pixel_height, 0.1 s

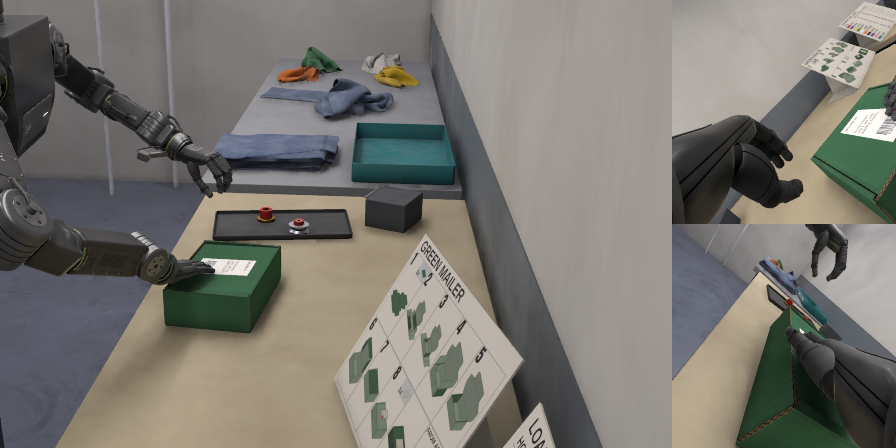R -296 746 1536, 8 97 23, 33 -25 91, 25, tips 46 87 63, 23 120 81, 3 130 84, -15 122 81, -34 104 71. L -254 609 1792, 41 88 -23, -76 47 44, 22, tips 13 -22 104, 17 -57 105, 3 -57 105, -10 -57 102, -23 -59 92. Base. Camera 787, 1 36 93, 100 -2 0

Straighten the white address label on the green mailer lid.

R176300036498499501485i501498502m503495506r501496504 L214190179500500500501t500501500i500499500r500501500l500500500 B500500500
